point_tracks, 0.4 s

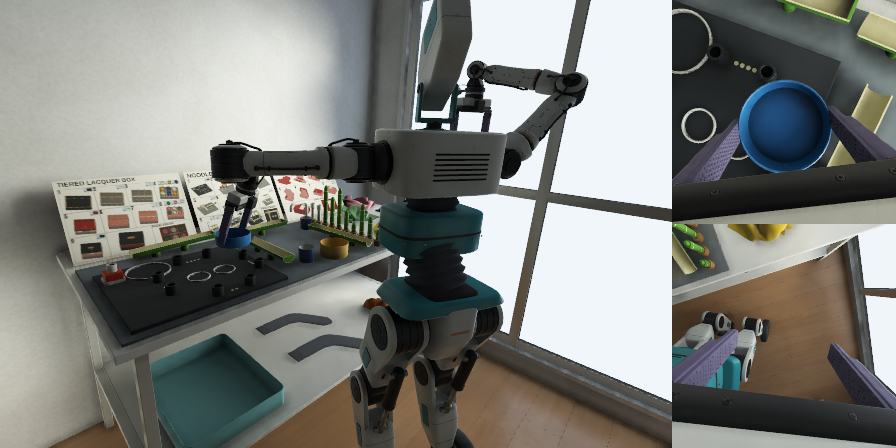R 496 -298 1291, -3 96 28, 94 -7 34, 128. L -357 38 1174, -36 87 34, 26 -26 93, 117. Base. Camera 1285, 3 -96 -28
0: (471.0, 110.6, 1.257)
1: (450.2, 143.8, 1.266)
2: (481.9, 144.3, 1.316)
10: (240.3, 203.0, 1.133)
11: (241.6, 228.5, 1.238)
12: (219.7, 240.1, 1.111)
base: (0.000, 0.000, 0.000)

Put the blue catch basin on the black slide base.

0: (470.9, 110.7, 1.257)
1: (450.1, 143.8, 1.266)
2: (481.9, 144.3, 1.316)
10: (208.5, 205.7, 1.087)
11: (209.6, 232.1, 1.188)
12: (187.7, 244.9, 1.061)
